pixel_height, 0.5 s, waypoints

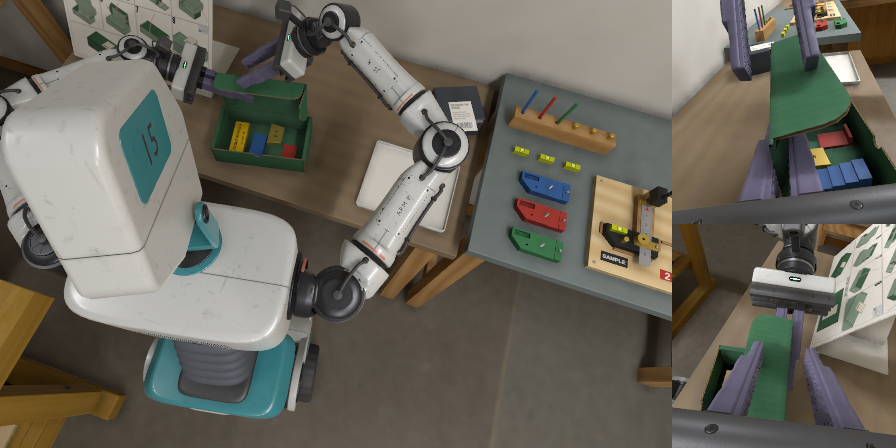R -164 720 639, -77 63 9, 12 0 99, 45. L -170 801 645, 94 34 -11, -12 1 -99, 9. Base. Camera 929, 4 93 36, 100 -5 0

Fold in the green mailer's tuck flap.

R247079185500500499501 L249093128499499500491 B500500500
